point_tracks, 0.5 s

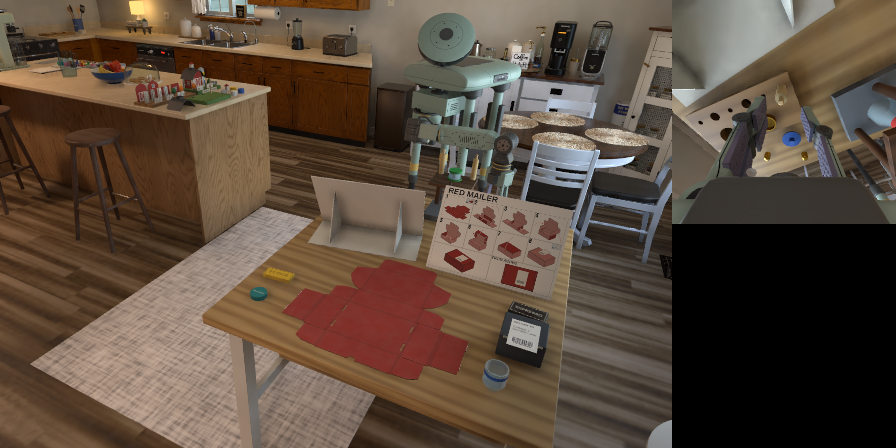R 592 -70 1745, -2 87 48, -55 -42 72, 44. Base. Camera 927, 2 -88 -48
0: (498.2, 174.9, 1.687)
1: (498.9, 207.7, 1.722)
2: (485.3, 201.1, 1.768)
base: (0.000, 0.000, 0.000)

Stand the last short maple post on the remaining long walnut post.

0: (497.6, 179.9, 1.695)
1: (498.5, 212.5, 1.730)
2: (485.0, 205.9, 1.776)
